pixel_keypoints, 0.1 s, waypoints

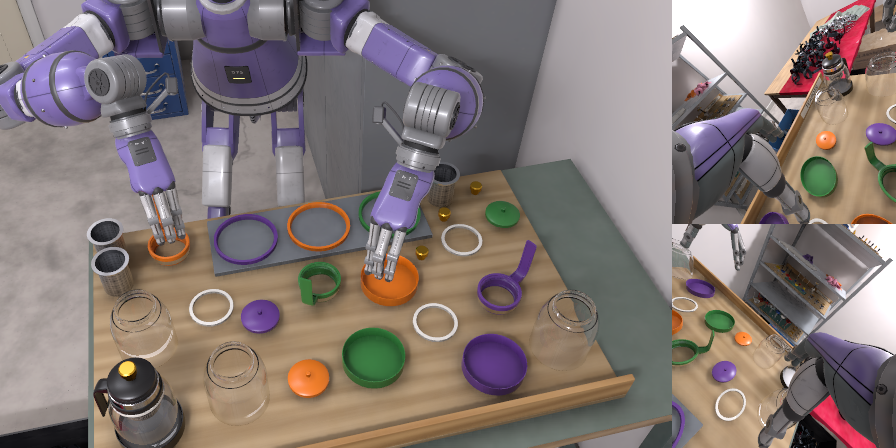R -277 -24 1169, 0 68 74, 42 67 -61, 96, tips 15 -12 123, 21 106 124, 4 106 125, -13 107 122. L 81 30 1121, 0 67 74, 43 -67 61, 96, tips 15 12 123, 21 -106 124, 4 -106 125, -13 -107 122. Base. Camera 1125, 0 -67 -74

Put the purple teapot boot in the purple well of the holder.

R316395500t500500500i500500500m500500500r500500500 L553445500563490500535564499t500500500 B505508491
